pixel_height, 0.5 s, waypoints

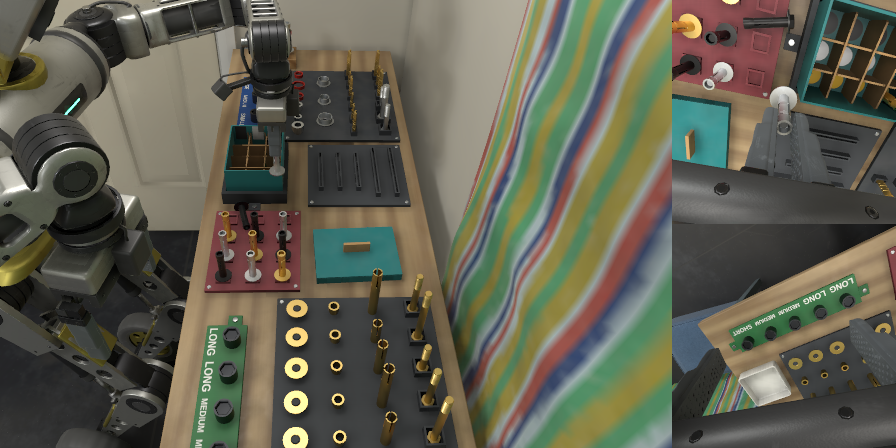R -221 507 352, 0 100 0, 17 0 99, 110. L -89 622 788, 0 100 1, -4 -1 100, 13. Base. Camera 777, 3 72 69, 100 -4 0

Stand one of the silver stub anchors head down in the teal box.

R122301270 L254096169505500501495 B500500500
